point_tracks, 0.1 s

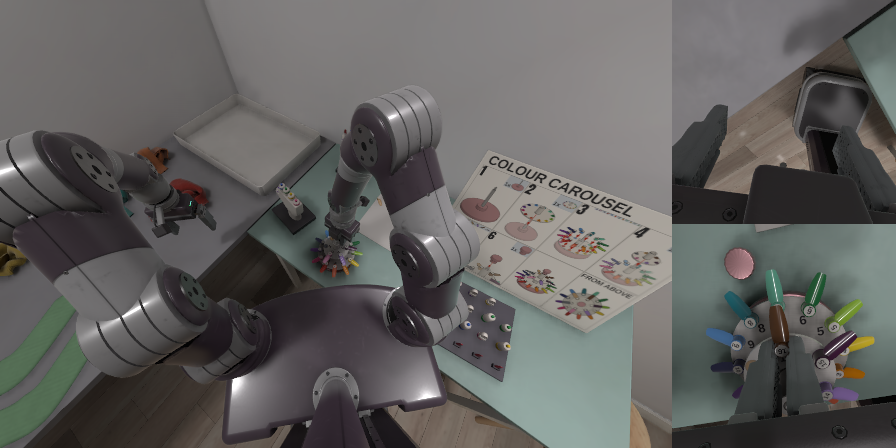R 17 50 737, -1 50 87, 81 52 -29, 11. L -409 8 645, 0 50 87, 99 -12 7, 94. Base. Camera 744, 0 -50 -86
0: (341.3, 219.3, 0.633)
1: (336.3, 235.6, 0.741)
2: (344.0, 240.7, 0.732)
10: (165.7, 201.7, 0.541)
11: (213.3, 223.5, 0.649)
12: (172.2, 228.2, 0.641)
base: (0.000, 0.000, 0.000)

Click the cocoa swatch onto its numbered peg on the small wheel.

0: (341.1, 219.8, 0.635)
1: (337.7, 236.9, 0.742)
2: (342.7, 240.1, 0.736)
10: (165.8, 201.5, 0.541)
11: (213.3, 223.4, 0.649)
12: (172.3, 228.1, 0.641)
